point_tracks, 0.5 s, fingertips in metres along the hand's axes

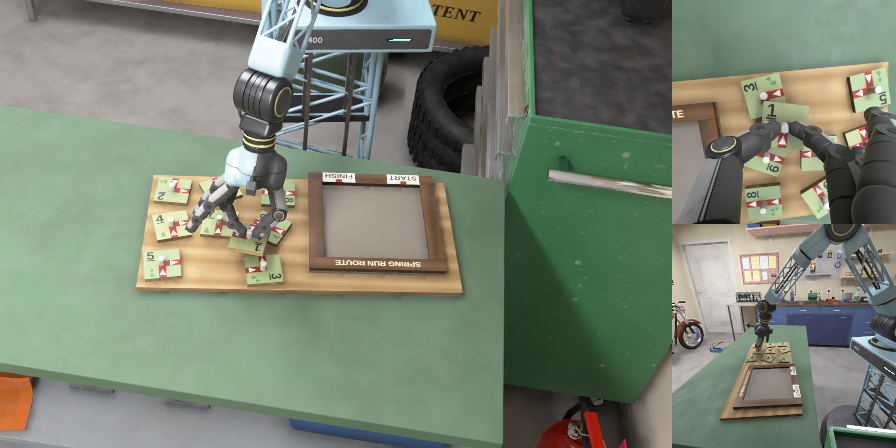R -165 7 1670, -13 85 51, -99 -16 0, 9, tips 0 -16 176, 30 109 169, 0 16 179, -30 109 169. Base. Camera 1320, 7 -68 -73
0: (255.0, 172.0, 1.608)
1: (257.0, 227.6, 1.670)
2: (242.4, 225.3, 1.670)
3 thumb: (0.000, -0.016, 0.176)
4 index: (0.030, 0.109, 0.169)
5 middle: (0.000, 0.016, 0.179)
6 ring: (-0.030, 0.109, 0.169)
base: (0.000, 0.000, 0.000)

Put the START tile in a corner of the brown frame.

0: (327.9, 150.5, 1.662)
1: (326.3, 204.6, 1.725)
2: (316.3, 203.6, 1.724)
3 thumb: (0.000, -0.013, 0.175)
4 index: (0.030, 0.110, 0.169)
5 middle: (0.000, 0.010, 0.176)
6 ring: (-0.030, 0.109, 0.168)
